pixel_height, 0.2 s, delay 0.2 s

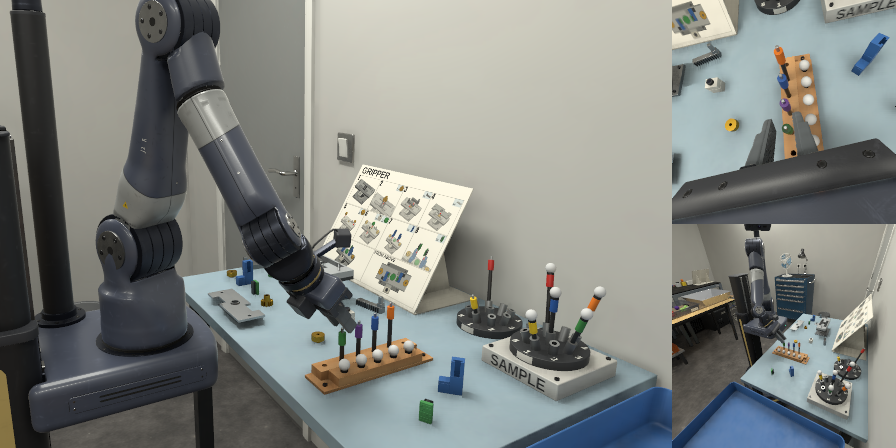R 18 385 882, 47 76 44, 67 1 -74, 24. Base. Camera 480, 0 24 97, 100 -2 0

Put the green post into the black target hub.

R341329079499500500500 B500500500
